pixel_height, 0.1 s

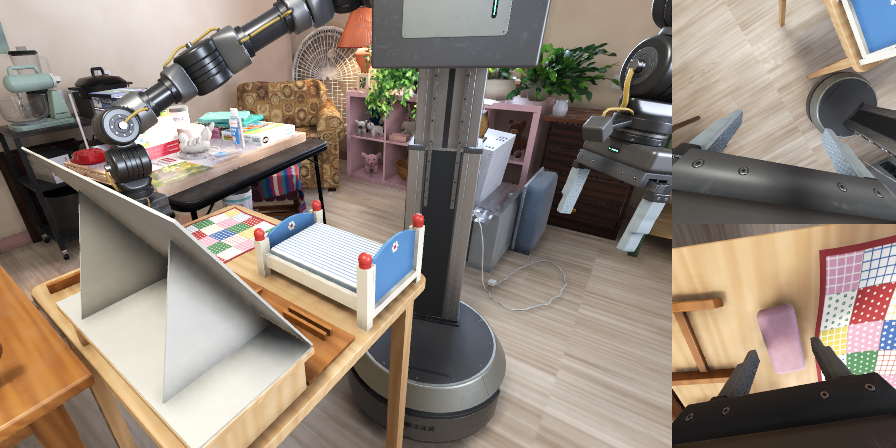R -454 446 777, 0 100 0, 54 0 84, 72. L 372 260 490, -17 99 -3, -14 0 99, 110. Base. Camera 491, -1 46 89, 100 3 0

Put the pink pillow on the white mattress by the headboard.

R155255021500500500500 L594222231 B500500500
